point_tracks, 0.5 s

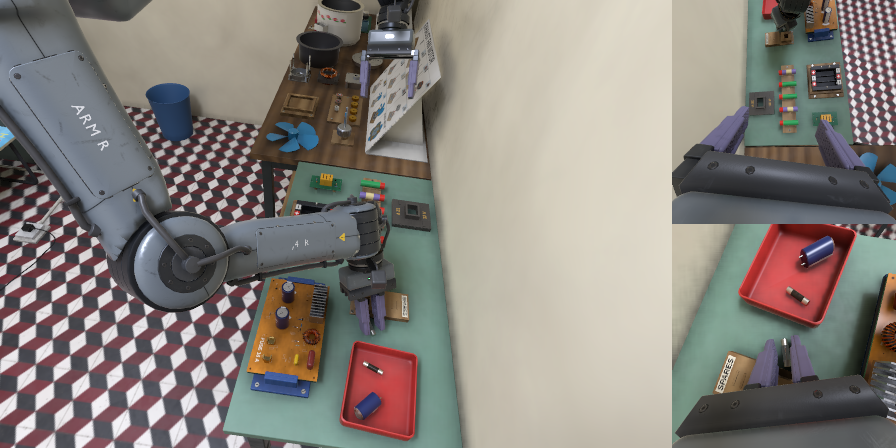R 70 194 705, 12 96 27, -93 20 -31, 21. L 114 -294 809, -6 97 22, -95 -12 28, 94. Base. Camera 661, 10 -67 -74
0: (364.8, 265.9, 0.673)
1: (380.5, 320.0, 0.711)
2: (361.4, 326.2, 0.699)
10: (391.2, 32.4, 0.782)
11: (361.4, 90.7, 0.825)
12: (412.2, 91.6, 0.793)
base: (0.000, 0.000, 0.000)

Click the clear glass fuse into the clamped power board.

0: (364.8, 265.8, 0.673)
1: (375.6, 321.5, 0.708)
2: (366.3, 324.5, 0.702)
